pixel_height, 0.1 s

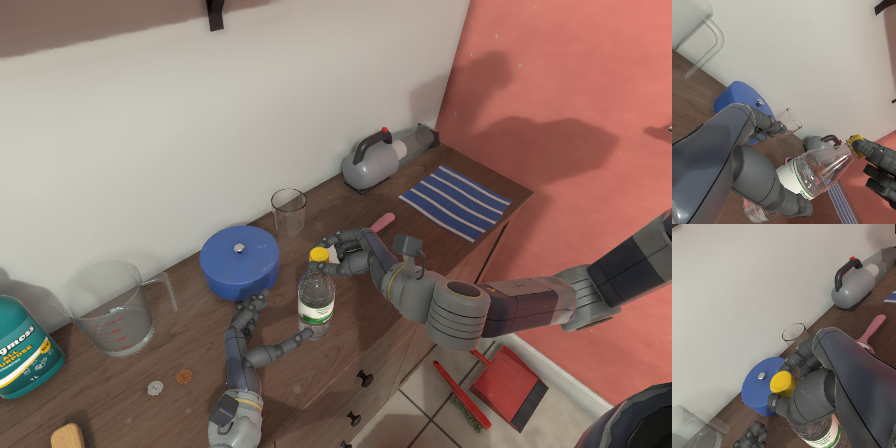R 7 485 414, -89 42 16, 18 0 98, 13, tips 15 28 124, 15 67 125, 6 45 63, -10 43 56, -22 42 51. L -47 568 357, 66 0 75, 75 0 -66, 88, tips 15 5 124, 21 -96 127, 4 -99 125, -12 -99 122, -28 -99 105. Camera 696, 5 70 71, 100 -7 0

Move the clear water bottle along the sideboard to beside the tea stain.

R318255210500500500503t500498500i500503500m500500500r500499500l501500500 L286311125500500500499t500500500i500496498m500500500r500500500
